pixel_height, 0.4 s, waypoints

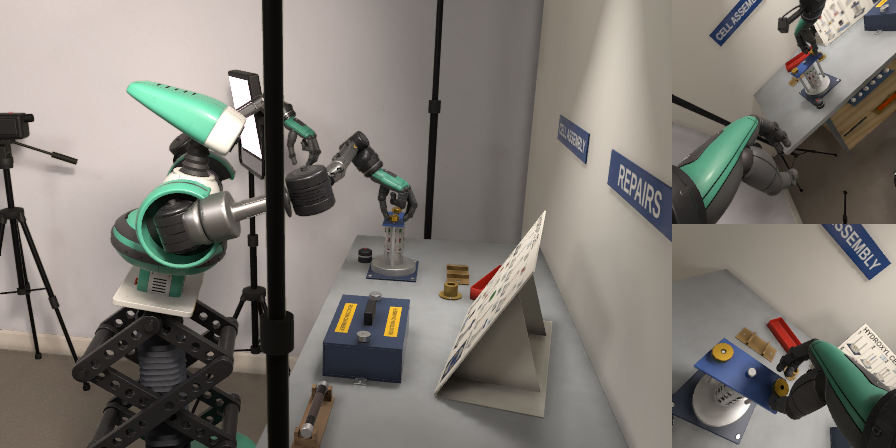R 170 453 1667, 7 100 -2, 98 -7 -16, 35, tips 15 20 125, 24 70 126, 6 70 125, -10 42 57, -22 42 52. L -102 367 1986, -1 100 -1, -94 -1 33, 34, tips 15 -23 124, 24 -71 125, 6 -71 125, -10 -40 66, -22 -39 60. Base. Camera 629, 0 28 96, 100 -1 0

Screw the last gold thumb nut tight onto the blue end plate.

R407215175500501499495t500505499i500500500m500499500r500498503l500499503 L301160262500500500499t500500500m500501499r500500500l500500500 B500500500
